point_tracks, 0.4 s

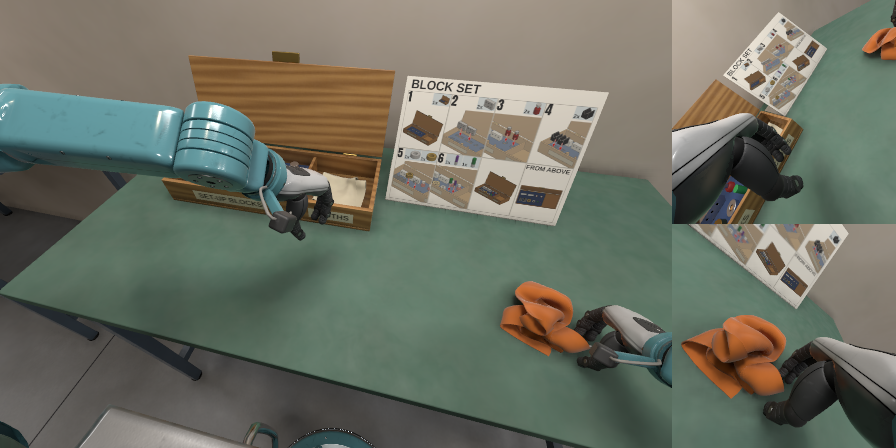R 429 210 453, 0 67 75, 53 -63 56, 40, tips 15 19 124, 21 74 125, 4 74 125. L -44 1 458, 0 67 74, -61 59 -53, 34, tips 15 -23 124, 21 -71 126, 4 -71 125. Base. Head 12 48. Camera 492, 0 -67 -74
0: (645.6, 317.5, 0.363)
1: (584.2, 361.5, 0.436)
2: (584.2, 330.3, 0.469)
3: (0.015, 0.019, 0.124)
4: (0.021, 0.074, 0.125)
5: (0.004, 0.074, 0.125)
10: (303.7, 166.6, 0.368)
11: (298.9, 233.2, 0.443)
12: (319.4, 214.9, 0.472)
13: (0.015, -0.023, 0.124)
14: (0.021, -0.071, 0.126)
15: (0.004, -0.071, 0.125)
base: (0.000, 0.000, 0.000)
head: (0.211, 0.836)

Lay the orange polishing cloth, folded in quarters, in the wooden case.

0: (645.5, 317.6, 0.363)
1: (584.1, 358.8, 0.439)
2: (584.1, 332.9, 0.467)
3: (0.015, 0.024, 0.124)
4: (0.021, 0.069, 0.125)
5: (0.004, 0.069, 0.125)
10: (303.7, 166.6, 0.368)
11: (298.9, 233.2, 0.443)
12: (319.5, 214.9, 0.472)
14: (0.022, -0.072, 0.125)
